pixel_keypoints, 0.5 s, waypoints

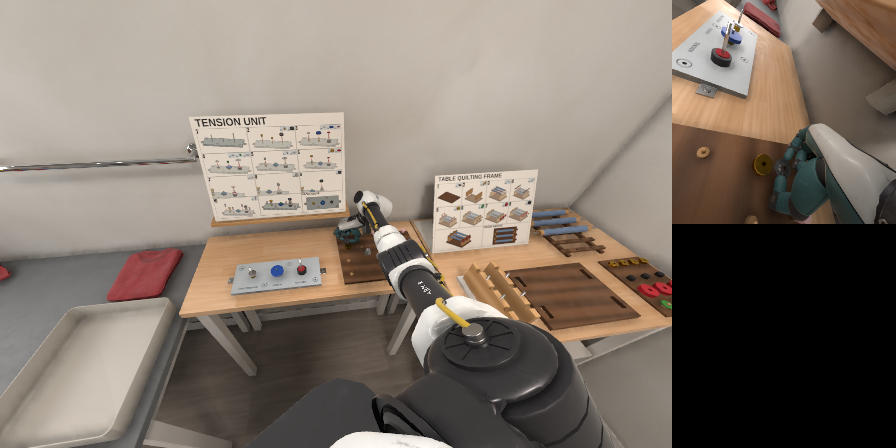R 44 72 924, -1 74 67, -95 -22 23, 13, tips 17 26 107, 18 64 108, 6 43 74, -10 40 66, -22 39 59. Base. Head -37 41. Camera 1483, 1 -74 -67

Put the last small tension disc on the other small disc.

R511493501512526502508524499t500504499i500496499m500500494r500500494l501500496 B500500500
